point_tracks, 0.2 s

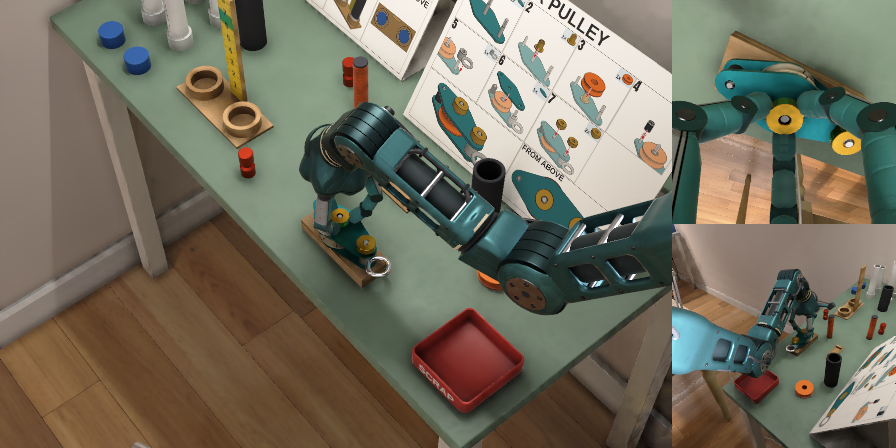R 5 -12 1576, 3 61 79, 57 64 -51, 22, tips 0 -19 151, 17 10 152, -17 10 151. Base. Camera 1316, -3 -60 -80
0: (335.8, 158.9, 1.481)
1: (330.0, 205.0, 1.587)
2: (347.1, 224.1, 1.565)
3: (0.000, -0.019, 0.151)
4: (0.017, 0.010, 0.152)
5: (-0.017, 0.010, 0.151)
base: (0.000, 0.000, 0.000)

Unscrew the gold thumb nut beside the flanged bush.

0: (335.4, 158.5, 1.481)
1: (331.8, 203.1, 1.589)
2: (344.4, 225.2, 1.564)
3: (0.000, -0.020, 0.151)
4: (0.018, 0.011, 0.152)
5: (-0.017, 0.009, 0.151)
